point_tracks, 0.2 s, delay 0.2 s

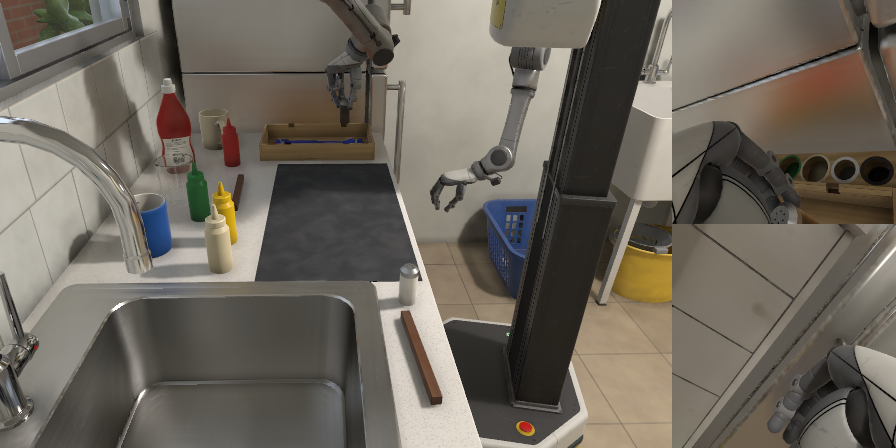R 346 -57 1666, -26 83 50, -95 -31 2, 15, tips 16 35 135, 25 66 135, 7 66 135, -11 66 131. L 24 -326 1382, 0 88 47, 66 35 -66, 20, tips 15 -30 134, 25 -66 135, 7 -67 136, -11 -46 60. Base. Camera 1400, 0 -88 -47
0: (455.8, 172.8, 1.606)
1: (446.9, 206.9, 1.666)
2: (436.7, 203.6, 1.667)
3: (0.016, 0.035, 0.135)
4: (0.025, 0.066, 0.135)
5: (0.007, 0.066, 0.135)
6: (-0.011, 0.066, 0.131)
10: (344.5, 55.1, 1.326)
11: (349.0, 102.9, 1.369)
12: (339.0, 100.0, 1.395)
13: (0.015, -0.030, 0.134)
14: (0.025, -0.066, 0.135)
15: (0.007, -0.067, 0.136)
16: (-0.011, -0.046, 0.060)
base: (0.000, 0.000, 0.000)

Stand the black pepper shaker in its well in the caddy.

0: (455.7, 172.9, 1.606)
1: (446.9, 207.0, 1.666)
2: (436.5, 203.6, 1.667)
3: (0.016, 0.035, 0.134)
5: (0.006, 0.066, 0.135)
6: (-0.011, 0.065, 0.131)
10: (359.0, 48.1, 1.394)
11: (360.9, 93.4, 1.442)
12: (355.3, 91.6, 1.459)
13: (0.016, -0.052, 0.127)
14: (0.024, -0.056, 0.132)
15: (0.006, -0.056, 0.131)
